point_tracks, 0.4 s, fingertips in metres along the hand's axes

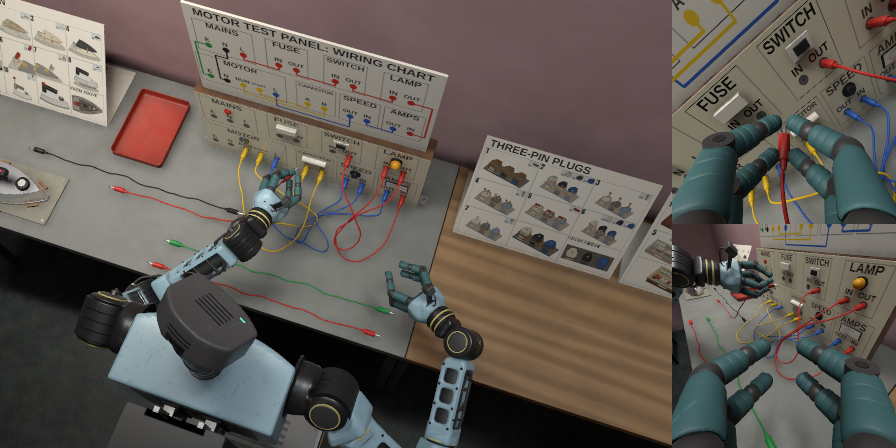R 140 117 1551, -57 -60 56, 81 -54 25, 22, tips 19 -19 131, 19 19 131, -19 20 131, -19 -19 131. L -112 -110 1657, 44 -68 59, 62 70 36, 3, tips 19 10 131, 19 -10 131, -19 -12 132, -19 12 132. Base. Camera 1682, 2 -39 -92
0: (431.2, 310.3, 1.484)
1: (389.3, 279.8, 1.546)
2: (404.0, 269.5, 1.556)
3 thumb: (0.019, -0.019, 0.131)
4 index: (0.019, 0.019, 0.131)
5 middle: (-0.019, 0.020, 0.131)
6 ring: (-0.019, -0.019, 0.131)
10: (264.0, 211.0, 1.587)
11: (291.7, 181.0, 1.661)
12: (285.6, 174.1, 1.653)
13 thumb: (0.019, 0.010, 0.131)
14 index: (0.019, -0.010, 0.131)
15 middle: (-0.019, -0.012, 0.132)
16 ring: (-0.019, 0.012, 0.132)
base: (0.000, 0.000, 0.000)

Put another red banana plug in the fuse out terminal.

0: (431.3, 310.3, 1.484)
1: (389.4, 279.8, 1.546)
2: (404.0, 269.5, 1.556)
5 middle: (-0.019, 0.019, 0.131)
10: (283.8, 202.7, 1.613)
11: (293.7, 165.5, 1.686)
12: (287.4, 160.4, 1.672)
13 thumb: (0.019, 0.010, 0.130)
15 middle: (-0.019, 0.009, 0.122)
16 ring: (-0.019, -0.007, 0.123)
